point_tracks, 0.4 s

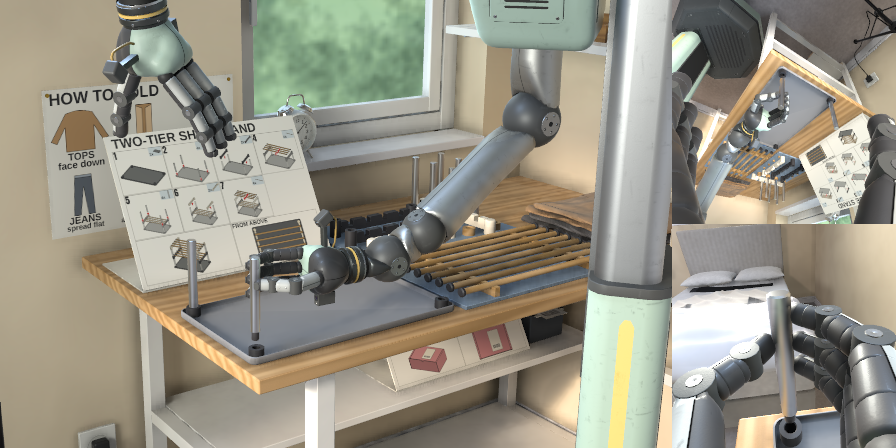R -118 87 1566, -87 13 -48, -50 -26 83, 9, tips 0 -15 144, 23 12 146, 0 12 147, -23 12 146. L -212 -117 1294, 11 86 50, -90 -13 41, 126, tips 0 76 145, 23 -74 147, 0 -74 147, -23 -74 147. Base. Camera 666, 1 -96 -29
0: (326.4, 268.2, 1.623)
1: (262.3, 283.0, 1.553)
2: (254.0, 277.2, 1.578)
3: (0.000, -0.015, 0.144)
4: (0.023, 0.012, 0.146)
5: (0.000, 0.012, 0.147)
6: (-0.023, 0.012, 0.146)
10: (148.8, 40.7, 1.233)
11: (120.6, 125.3, 1.324)
12: (217.1, 135.8, 1.264)
13: (0.000, 0.076, 0.145)
14: (0.023, -0.074, 0.147)
15: (0.000, -0.074, 0.147)
16: (-0.023, -0.074, 0.147)
base: (0.000, 0.000, 0.000)

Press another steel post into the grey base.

0: (327.1, 269.0, 1.624)
1: (261.8, 283.2, 1.558)
2: (256.1, 279.2, 1.575)
3: (0.000, 0.013, 0.129)
4: (0.023, -0.004, 0.139)
5: (0.000, -0.005, 0.139)
6: (-0.023, -0.004, 0.139)
10: (149.7, 40.3, 1.233)
11: (121.3, 124.9, 1.324)
12: (217.8, 135.4, 1.264)
